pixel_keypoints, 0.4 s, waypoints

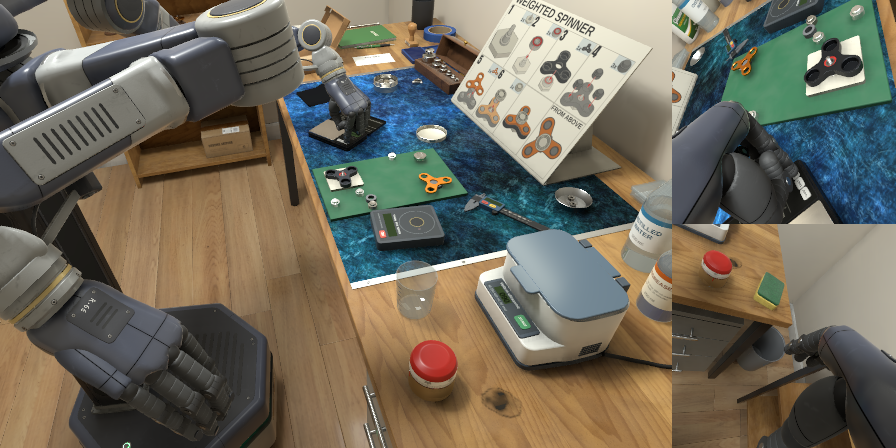R -164 157 457, 5 76 65, 96 14 -23, 96, tips 15 -12 123, 21 106 124, 4 106 125, -13 107 122, -28 104 102. L 27 -202 1109, 5 76 64, -66 -46 60, 0, tips 21 -44 80, 18 -46 124, 6 -43 75, -10 -40 66, -22 -39 60. Base. Camera 594, -5 -76 -65

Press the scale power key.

R290620500 L509293493508362493513367493t501499500i499497501m500500500r500500501l500500500 B500500500
